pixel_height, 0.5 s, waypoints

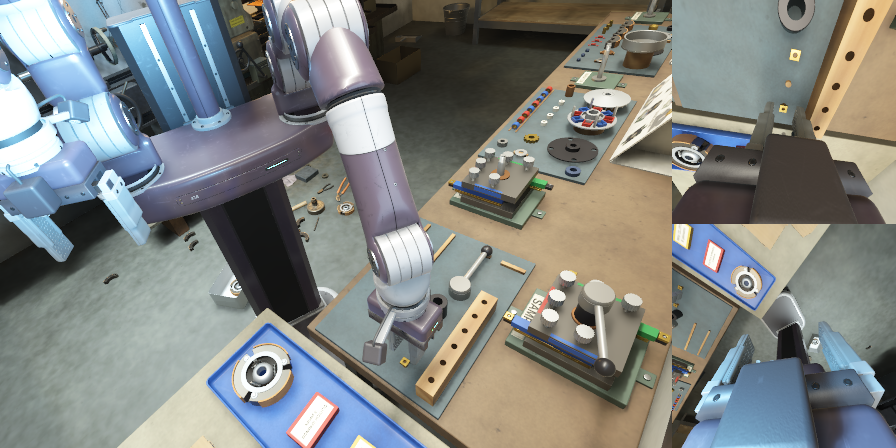R -351 284 338, 0 100 0, -99 0 -12, 94. L 20 557 308, 0 100 1, 75 1 -66, 29. Base. Camera 613, -11 67 74, 99 16 0

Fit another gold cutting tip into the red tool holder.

R099239329 L407354027500500500500 B500500500
